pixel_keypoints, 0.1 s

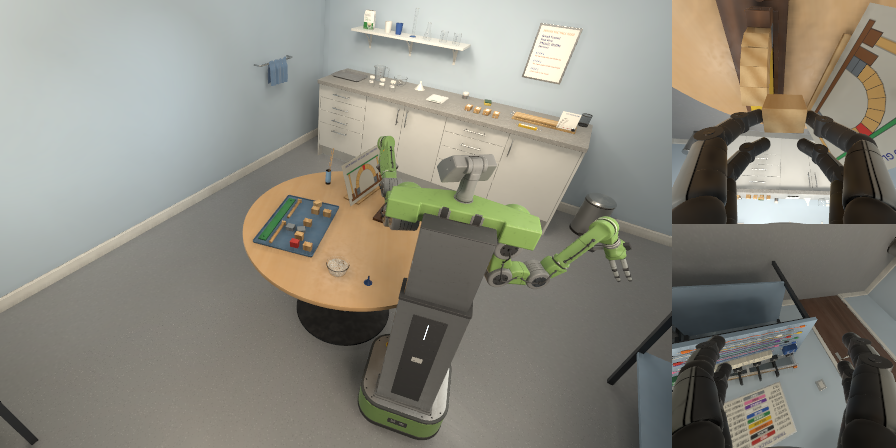R 1194 163 1523, 66 58 47, 34 -80 50, 126, tips 18 -74 147, 18 74 147, -18 74 147, -18 -74 147. L 307 -311 2173, 15 47 87, -89 -32 33, 42, tips 18 29 147, 18 -29 147, -18 -24 146, -18 24 146. Base. Camera 1332, 6 -79 -61

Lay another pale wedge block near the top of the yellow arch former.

R775533500785580500783535500t500500500i500500500m500500500r500500500 L558401509554417508561421510t500489498i500515496m500509497r500491497 B500500500
